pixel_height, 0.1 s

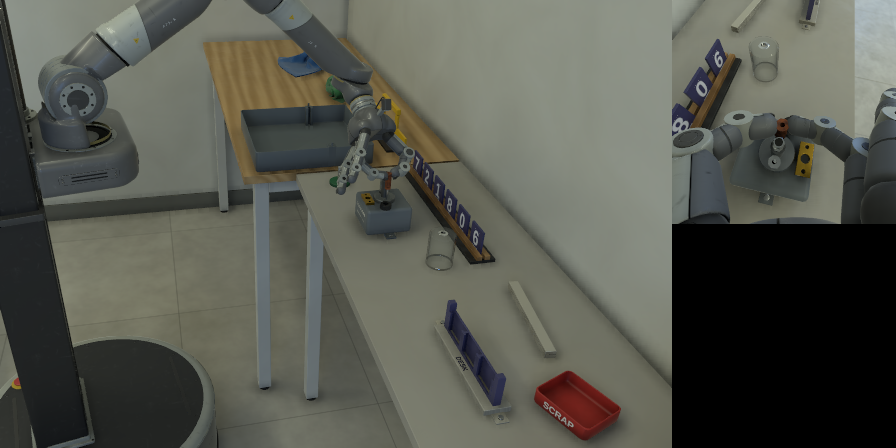R 149 695 1381, 32 59 -74, -91 -3 -42, 8, tips 0 -19 157, 30 107 171, 0 13 160, -30 111 167. Base. Camera 829, 2 51 86, 100 -4 0

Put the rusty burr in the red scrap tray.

R389167160500500500492t500505498i500502499m500492495r500492505
